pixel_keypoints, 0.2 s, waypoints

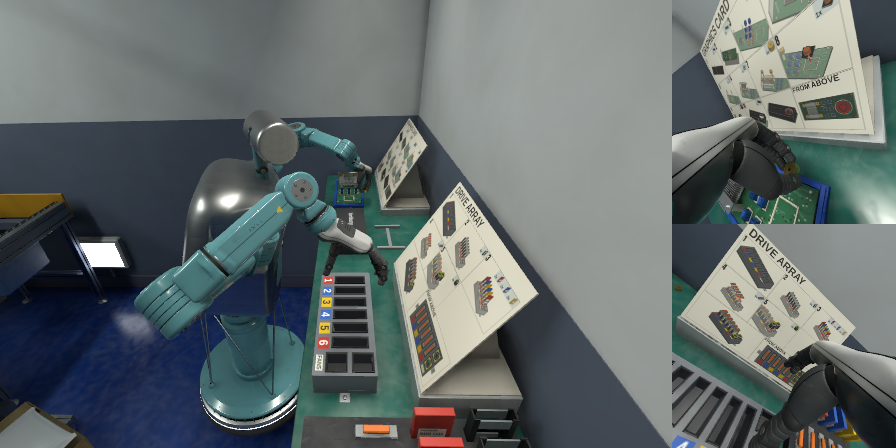R 38 106 715, 3 86 52, 98 7 -17, 96, tips 15 -12 123, 21 106 124, 4 106 125. L 121 -154 1458, 3 86 51, -66 40 -64, 15, tips 16 -31 124, 24 -60 126, 6 -61 125. Base. Camera 701, -3 -86 -52

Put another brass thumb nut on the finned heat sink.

R516501500t500500500i500500500 L524400533522439535524437529t501493498i499503499m500502499
